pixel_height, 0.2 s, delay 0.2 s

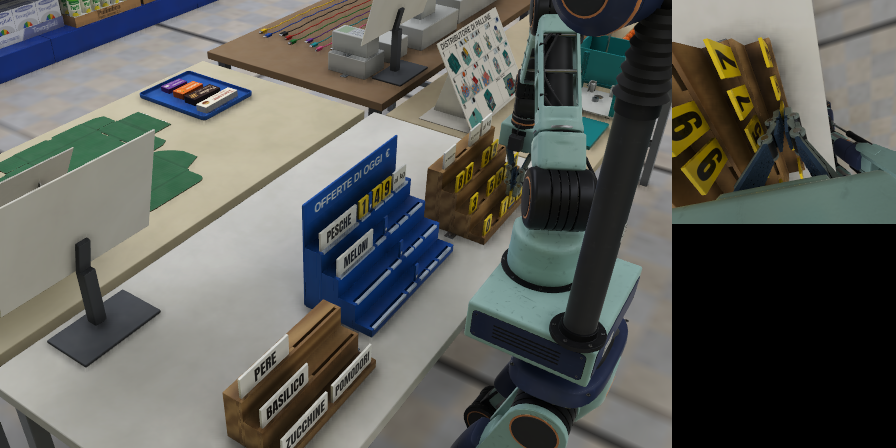R 453 976 1561, 0 100 0, 82 0 -57, 4. Base. Camera 1049, 0 57 82, 100 -1 0

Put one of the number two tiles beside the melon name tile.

R512166133500500500496 B500500500
